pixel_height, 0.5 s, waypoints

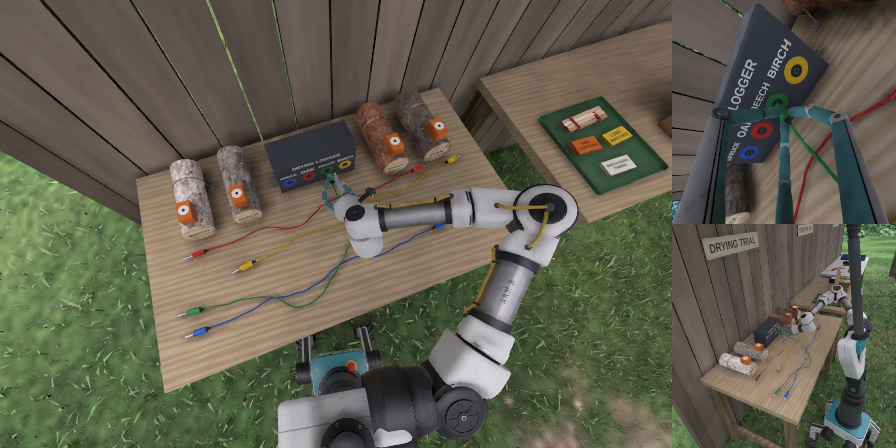R -20 790 461, -32 43 85, 14 90 -40, 9, tips 0 -11 196, 8 7 198, -8 7 199. Base. Camera 847, 0 93 36, 100 0 0

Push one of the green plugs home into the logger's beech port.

R327172061501500500559t500536483i449469464m551468463 B500500500
